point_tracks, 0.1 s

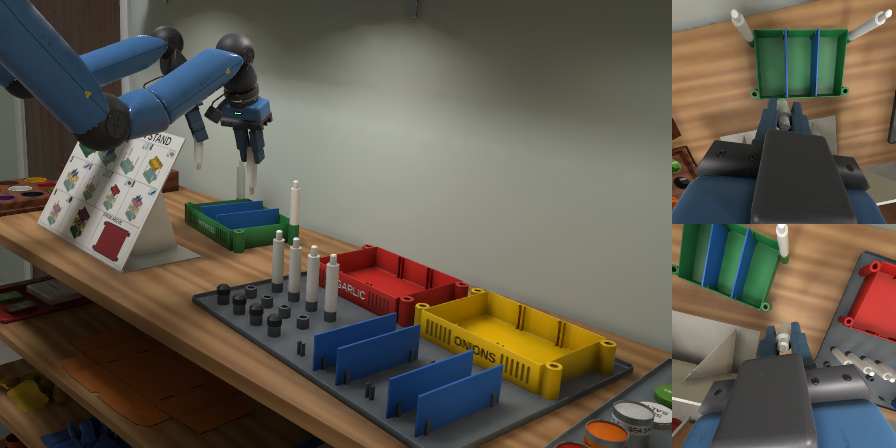R -175 -144 1553, 9 83 56, 91 15 -37, 21. L -323 -211 1765, 27 89 38, 39 26 -88, 21. Base. Camera 527, 6 -96 -27
0: (242.4, 101.3, 1.486)
1: (242.8, 152.8, 1.560)
2: (260.1, 155.2, 1.545)
10: (181.4, 85.6, 1.720)
11: (200.8, 135.3, 1.747)
12: (196.9, 132.6, 1.783)
base: (0.000, 0.000, 0.000)

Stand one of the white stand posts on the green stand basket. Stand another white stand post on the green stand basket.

0: (242.6, 101.2, 1.484)
1: (247.4, 153.4, 1.554)
2: (255.7, 154.5, 1.547)
10: (181.5, 85.3, 1.717)
11: (199.9, 134.3, 1.754)
12: (197.9, 133.0, 1.772)
base: (0.010, 0.037, 0.000)
